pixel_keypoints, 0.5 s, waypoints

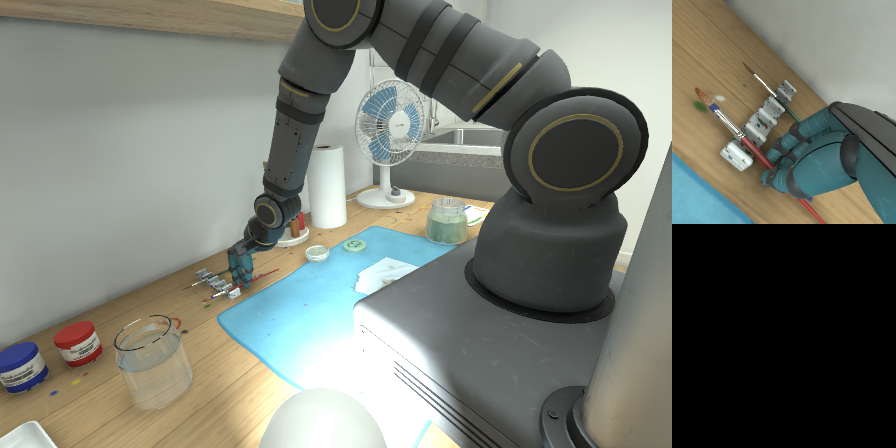R -195 121 657, -3 93 36, -77 -25 59, 4, tips 13 31 105, 20 48 106, 5 47 106. Base. Camera 1128, -6 -92 -39

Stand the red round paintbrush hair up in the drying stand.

R401489485408572489403567483t500504498i500498499m500499499 B500500500
